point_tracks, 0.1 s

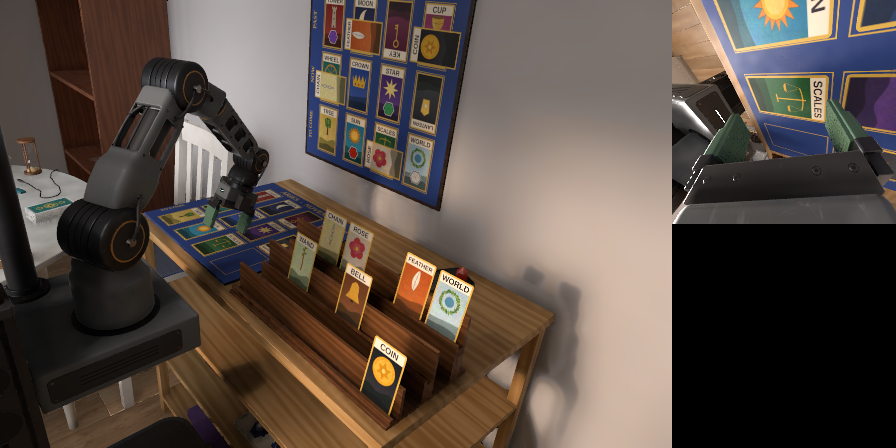R -290 1 1275, -38 92 14, 65 16 74, 94. Base. Camera 635, 6 -90 -44
0: (240.9, 181.3, 1.258)
1: (206.7, 219.9, 1.233)
2: (242.1, 226.8, 1.317)
base: (0.000, 0.000, 0.000)

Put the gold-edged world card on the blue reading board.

0: (241.4, 180.6, 1.258)
1: (207.2, 219.2, 1.233)
2: (242.6, 226.1, 1.317)
base: (0.000, 0.000, -0.001)
